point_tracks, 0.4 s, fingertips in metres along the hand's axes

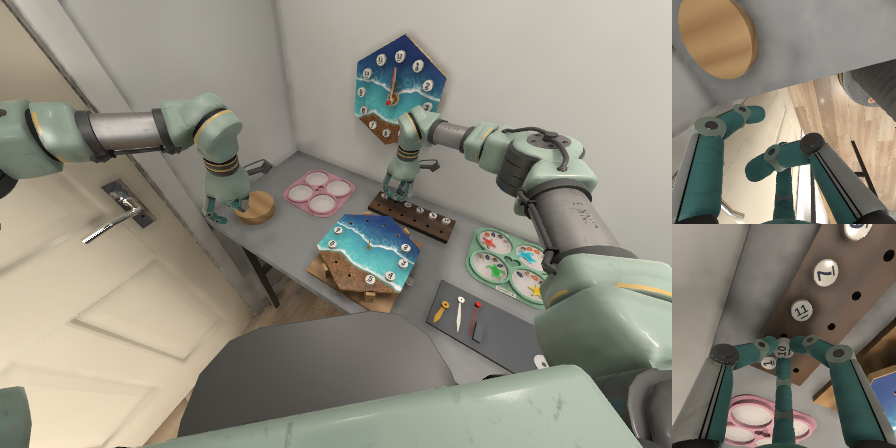R 205 -99 752, 2 63 78, -56 65 -51, 17, tips 0 -17 146, 13 8 146, -15 8 146. L -248 -25 559, -18 58 79, 91 40 -9, 46, tips 0 -28 102, 28 -16 147, -28 -16 147. Base. Camera 559, 0 -65 -76
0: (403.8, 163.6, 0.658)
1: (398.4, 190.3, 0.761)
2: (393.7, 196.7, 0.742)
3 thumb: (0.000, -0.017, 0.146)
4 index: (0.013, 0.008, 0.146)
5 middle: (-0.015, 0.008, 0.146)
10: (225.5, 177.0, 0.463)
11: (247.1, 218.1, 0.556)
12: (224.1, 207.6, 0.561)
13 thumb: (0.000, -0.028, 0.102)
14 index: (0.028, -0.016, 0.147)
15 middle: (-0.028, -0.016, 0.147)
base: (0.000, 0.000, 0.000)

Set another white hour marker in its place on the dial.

0: (383.9, 161.9, 0.591)
1: (380.7, 193.4, 0.688)
2: (375.9, 196.9, 0.679)
3 thumb: (0.000, -0.007, 0.141)
4 index: (0.001, 0.001, 0.139)
5 middle: (-0.002, 0.001, 0.139)
10: (225.4, 177.0, 0.463)
11: (247.1, 218.1, 0.555)
12: (224.0, 207.6, 0.561)
14 index: (0.027, -0.016, 0.147)
15 middle: (-0.028, -0.017, 0.147)
